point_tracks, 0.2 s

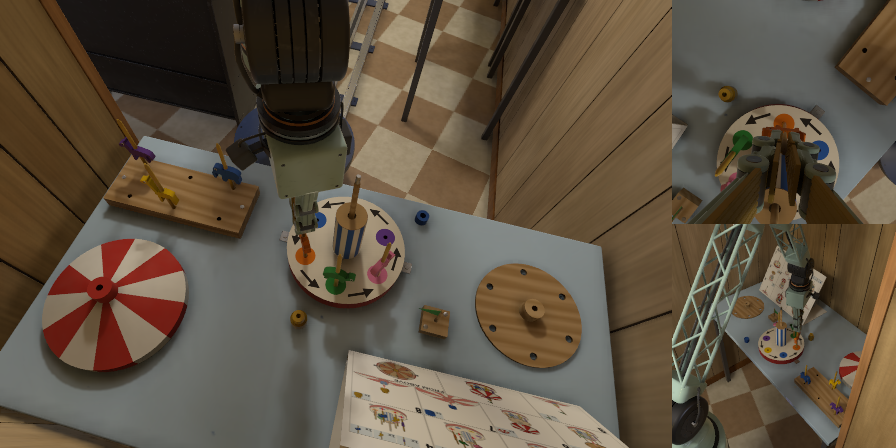R -54 -7 635, -6 48 88, -27 -85 45, 6. Camera 733, 5 -48 -88
0: (300.8, 176.1, 0.530)
1: (304.3, 225.4, 0.629)
2: (300.7, 212.0, 0.641)

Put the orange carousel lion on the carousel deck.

0: (301.0, 180.5, 0.540)
1: (304.0, 226.9, 0.640)
2: (301.3, 216.8, 0.649)
